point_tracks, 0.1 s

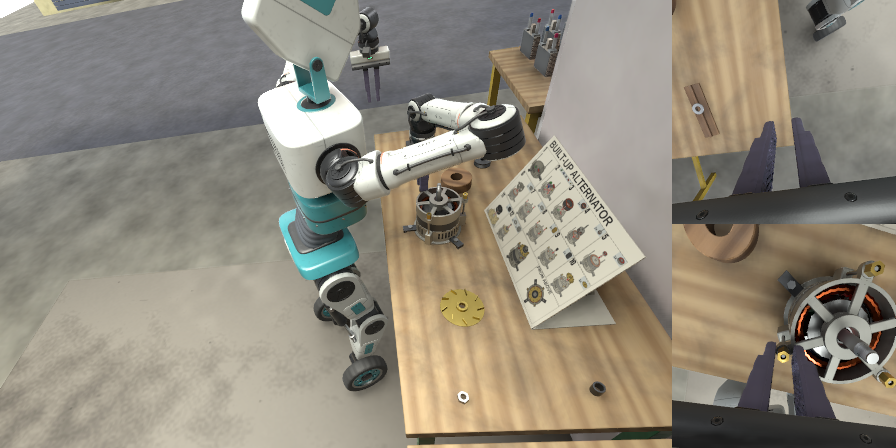R 269 -124 1123, 16 69 71, 9 70 -71, 20. L 137 -463 1322, 16 69 71, -99 12 11, 20. Base. Camera 887, -16 -69 -71
0: (421.6, 151.0, 1.039)
1: (419.7, 179.1, 1.137)
2: (423.1, 187.1, 1.109)
10: (369.5, 63.6, 1.237)
11: (367.1, 97.3, 1.324)
12: (378.1, 95.6, 1.320)
base: (0.000, 0.000, 0.000)

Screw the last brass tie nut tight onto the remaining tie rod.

0: (421.6, 151.0, 1.039)
1: (419.4, 178.4, 1.140)
2: (423.4, 187.8, 1.107)
10: (369.5, 63.6, 1.237)
11: (367.1, 97.4, 1.324)
12: (378.0, 95.6, 1.320)
